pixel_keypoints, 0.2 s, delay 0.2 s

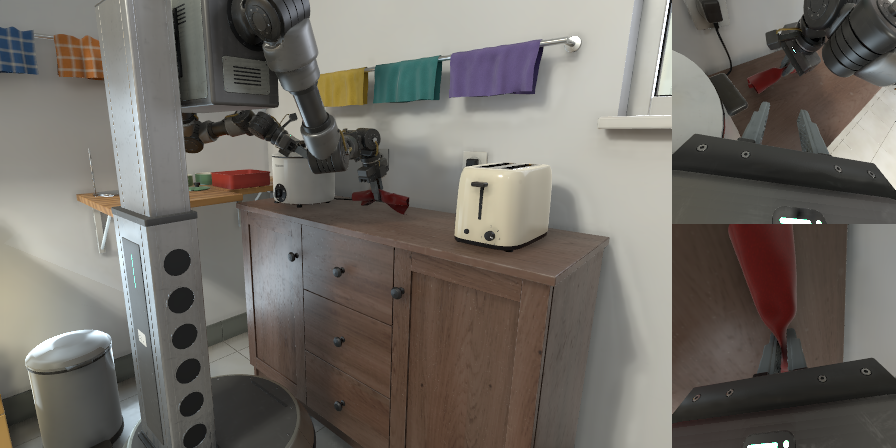R 152 -102 1418, 25 87 43, 68 -47 56, 10. L -82 -231 1399, 84 53 8, -6 23 -97, 40. Base. Camera 1080, -1 -97 -23

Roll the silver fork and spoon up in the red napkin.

R537416508546461517549457511 L447373500
